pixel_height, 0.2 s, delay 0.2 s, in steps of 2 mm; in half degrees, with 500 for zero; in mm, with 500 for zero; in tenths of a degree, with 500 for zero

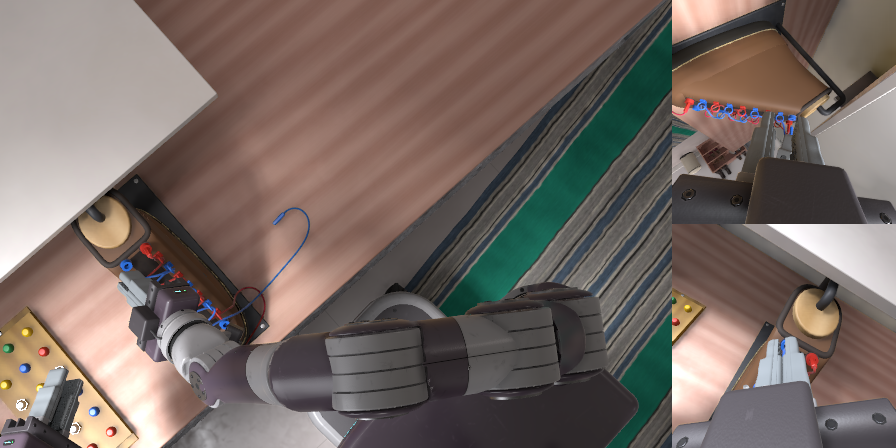R -277 1154 54, -64 58 51, 27 -45 85, 5. L -367 1164 -81, 14 52 84, -47 -71 52, 20. Base. Camera 2266, 0 99 12, 100 0 0

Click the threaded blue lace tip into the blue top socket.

R128276550500501499495 L063383551 B500500500
